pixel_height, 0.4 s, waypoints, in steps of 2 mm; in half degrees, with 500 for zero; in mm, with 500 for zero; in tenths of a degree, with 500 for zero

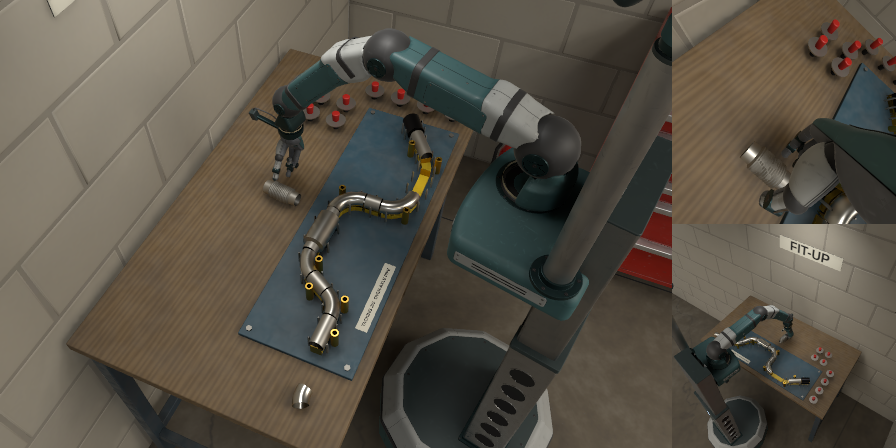R -142 1223 1086, -30 80 -52, 40 60 69, 36, tips 15 12 124, 15 82 125, 6 44 74. Base. Camera 2162, 0 80 60, 100 0 0

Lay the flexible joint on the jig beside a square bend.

R282189441500501500501t500499500i500500500m500500500 B500500500
